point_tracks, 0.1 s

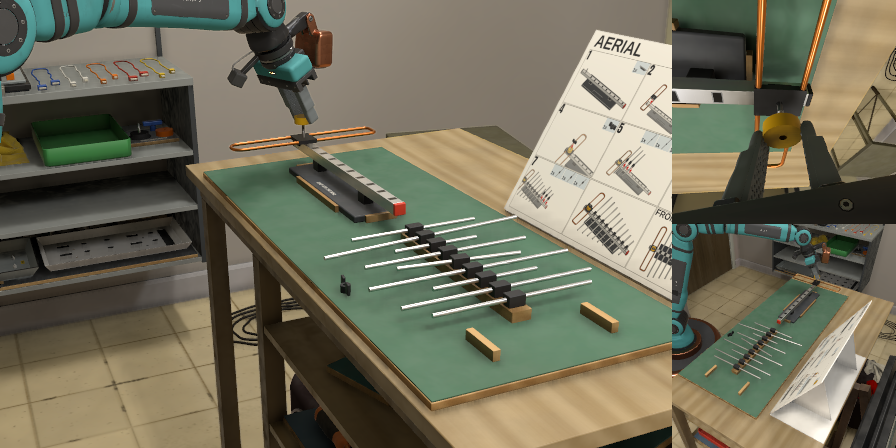R -59 -199 1676, 34 73 59, -67 -24 70, 30. Base. Camera 502, -3 -94 -35
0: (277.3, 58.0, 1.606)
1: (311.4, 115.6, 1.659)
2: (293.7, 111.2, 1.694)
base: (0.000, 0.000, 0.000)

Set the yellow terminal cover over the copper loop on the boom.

0: (277.3, 60.1, 1.608)
1: (306.0, 116.2, 1.671)
2: (298.8, 114.4, 1.685)
